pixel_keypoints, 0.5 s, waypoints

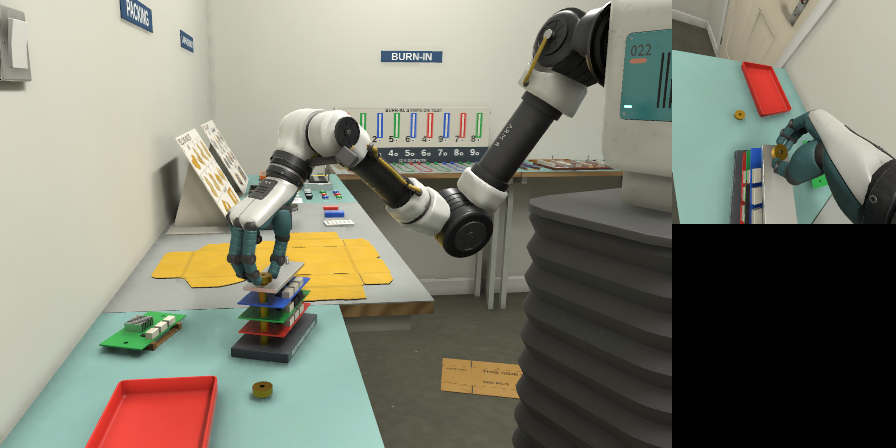R -106 71 853, -1 97 24, -69 16 -71, 19, tips 16 30 124, 23 65 124, 6 63 124, -10 42 56, -22 42 51. Base. Camera 1190, 0 -97 -22

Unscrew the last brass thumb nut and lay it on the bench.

R424451502425568497428574503t500512497i499495499m500496499r500500500l500500500 B500500500
